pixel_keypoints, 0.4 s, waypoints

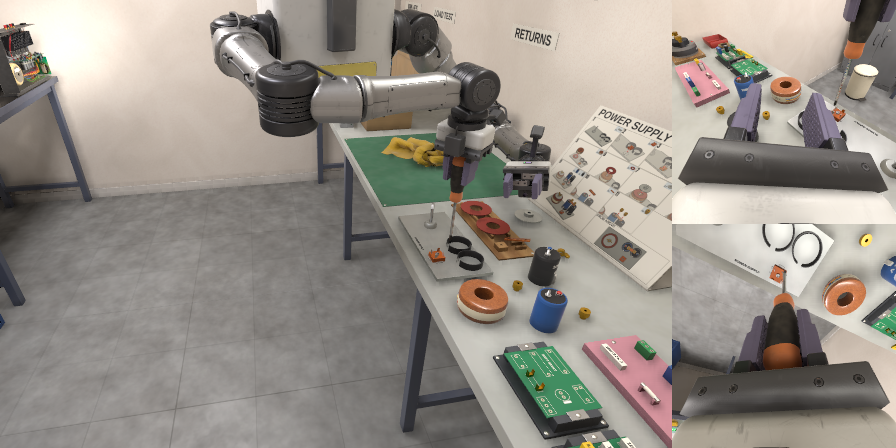R 246 -100 847, 3 83 55, 75 35 -57, 29. L 404 -77 923, -50 46 -74, -85 -8 53, 46. Base. Camera 1429, 0 -85 -52

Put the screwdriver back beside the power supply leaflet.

R646340477637425471647424500 L691416500667445500699447500 B500500500
